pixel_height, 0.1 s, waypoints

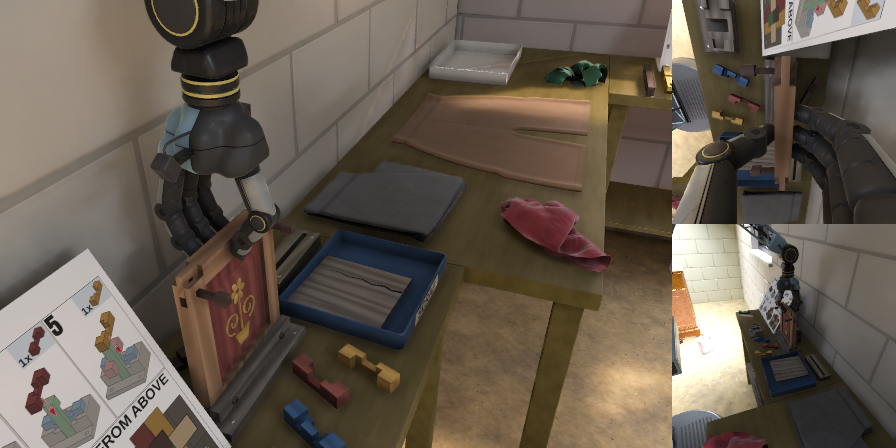R -142 373 584, -4 100 1, -91 -5 41, 16, tips 0 -21 175, 30 17 177, 0 18 178, -30 19 177. Camera 603, -1 52 85, 100 1 0

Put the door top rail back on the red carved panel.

R226253206500500499486t500523491i500488496m500487496r500489497
